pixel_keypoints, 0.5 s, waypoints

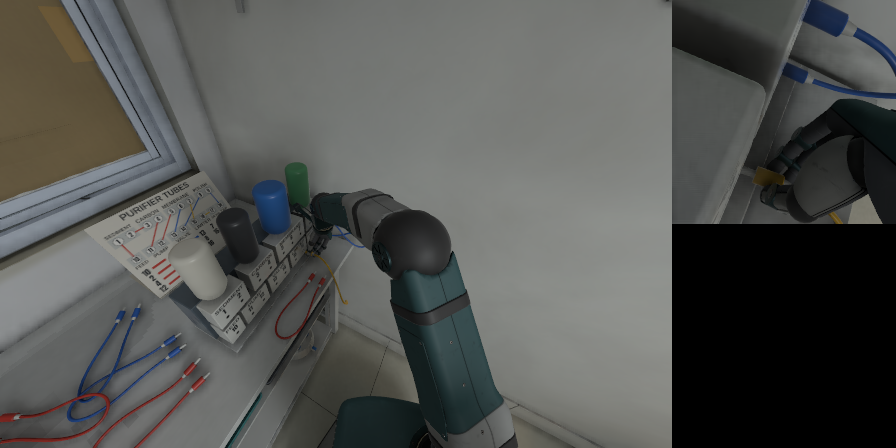R -87 100 797, -49 80 34, 51 -5 86, 8, tips 14 34 124, 21 58 125, 4 57 125. Base. Camera 1397, 0 -75 -66

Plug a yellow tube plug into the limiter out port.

R491500499473540505476540494t503518493i499487495m501493497 B500500500
